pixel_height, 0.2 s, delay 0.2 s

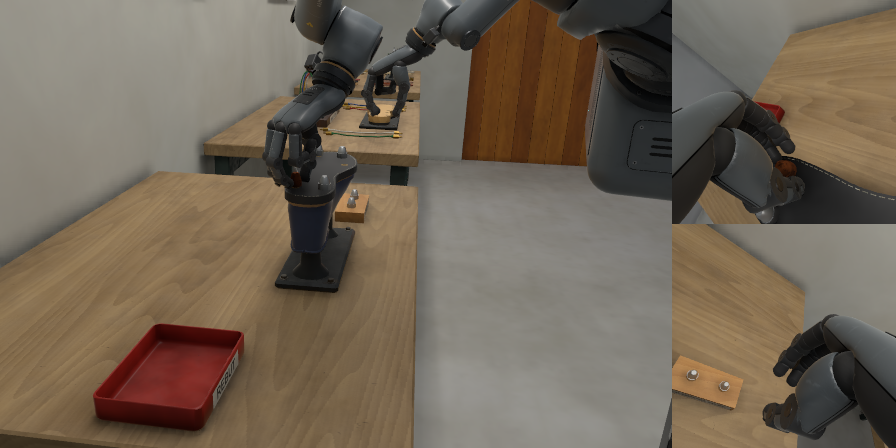R 109 199 1268, 0 100 0, -94 0 35, 29, tips 17 24 124, 26 69 125, 6 69 125, -13 40 67. L -57 238 873, 0 100 0, 71 0 70, 25, tips 17 -26 124, 25 -68 125, 6 -68 125, -13 -41 66. Base. Camera 416, 1 34 94, 100 -2 0

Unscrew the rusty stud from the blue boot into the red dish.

R385108217500500500499t500500500i500500500m500500500r500499501 L296174178500602500501t500500500i500499500m500500500r500500500 B500500500
